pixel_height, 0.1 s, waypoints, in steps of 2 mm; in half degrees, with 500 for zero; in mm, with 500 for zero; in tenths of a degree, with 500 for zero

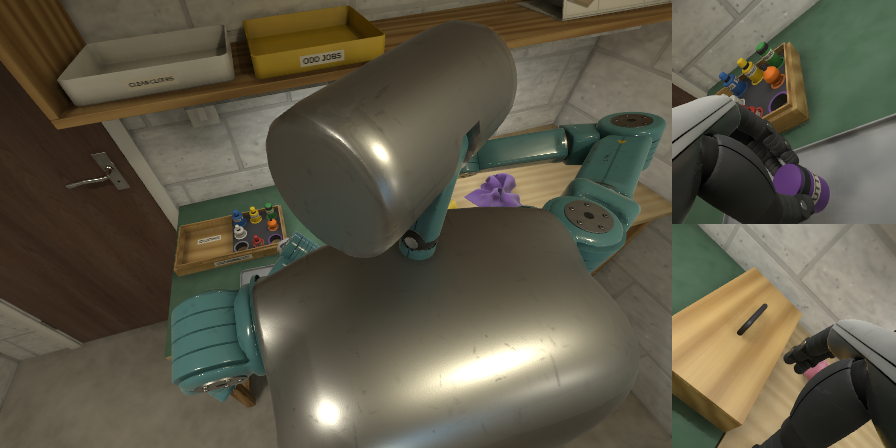R 202 605 631, 0 100 0, -27 0 96, 96, tips 15 -12 123, 21 106 124, 4 106 125. L -159 728 493, 0 100 0, 59 0 -81, 28, tips 15 -24 124, 22 -66 125, 4 -68 125. Base. Camera 1609, -4 75 66, 100 6 0

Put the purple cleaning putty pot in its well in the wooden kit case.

R418196502500500500500 L294260445500500500485t501484496i499511496m500505498 B500500500
